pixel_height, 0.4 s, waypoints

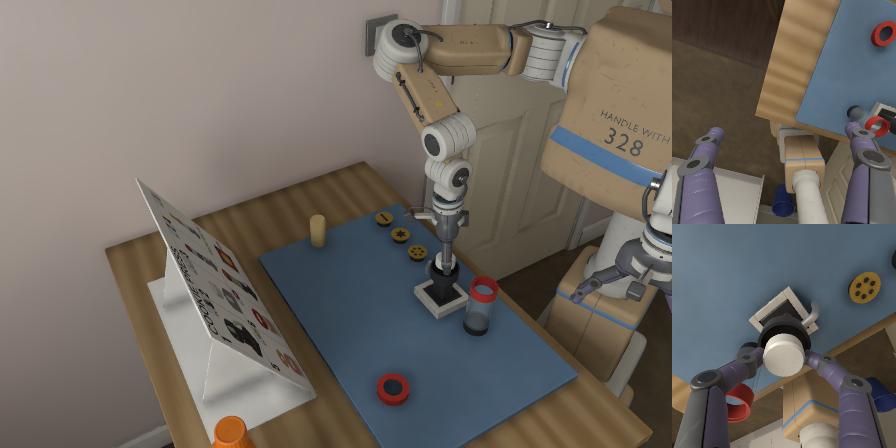R 224 840 848, 10 99 -1, 19 -1 98, 34, tips 0 -26 146, 0 25 146. L 417 650 527, 0 100 0, -76 0 65, 126, tips 0 75 146, 0 -74 147. Base. Camera 978, -1 65 76, 100 2 0

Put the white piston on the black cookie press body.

R446261134500500500485t500516495i500476492 L626319328500500500500
